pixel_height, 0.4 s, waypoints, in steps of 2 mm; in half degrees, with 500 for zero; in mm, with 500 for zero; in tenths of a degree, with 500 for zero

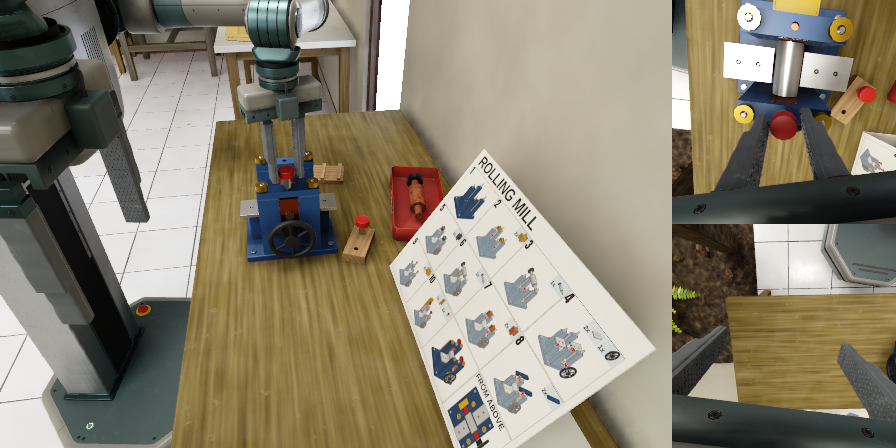R -219 285 316, 0 100 0, 2 0 100, 128. L -92 427 695, 0 100 0, 91 0 41, 38. Base. Camera 1424, 0 62 79, 100 0 0

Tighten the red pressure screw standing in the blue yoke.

R107254569 L286172499500380500500 B500500500
